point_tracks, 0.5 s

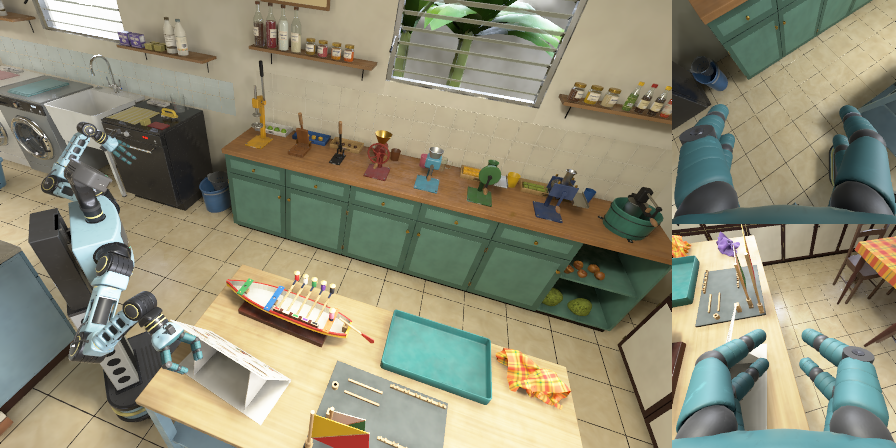R -431 409 1024, 62 78 7, -54 49 -68, 36, tips 19 -26 131, 19 26 131, -19 26 131, -19 -26 131. L -1115 -375 1862, 40 37 84, 58 60 -55, 112, tips 19 66 131, 19 -66 131, -19 -66 131, -19 66 131. Base. Camera 1358, 8 -78 -62
0: (162.0, 330.8, 1.016)
1: (196.6, 354.5, 1.043)
2: (180.9, 369.0, 1.005)
3: (0.019, -0.026, 0.131)
4: (0.019, 0.026, 0.131)
5: (-0.019, 0.026, 0.131)
6: (-0.019, -0.026, 0.131)
10: (105.7, 140.3, 1.762)
11: (130.3, 159.2, 1.826)
12: (124.0, 147.2, 1.899)
13: (0.019, 0.066, 0.131)
14: (0.019, -0.066, 0.131)
15: (-0.019, -0.066, 0.131)
16: (-0.019, 0.066, 0.131)
base: (0.000, 0.000, 0.000)

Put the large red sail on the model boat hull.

0: (162.3, 331.0, 1.016)
1: (196.8, 354.6, 1.043)
2: (181.2, 369.2, 1.005)
3: (0.018, -0.027, 0.131)
6: (-0.019, -0.025, 0.131)
10: (105.9, 140.2, 1.762)
11: (130.4, 159.2, 1.826)
12: (124.1, 147.2, 1.898)
base: (-0.059, -0.105, 0.181)
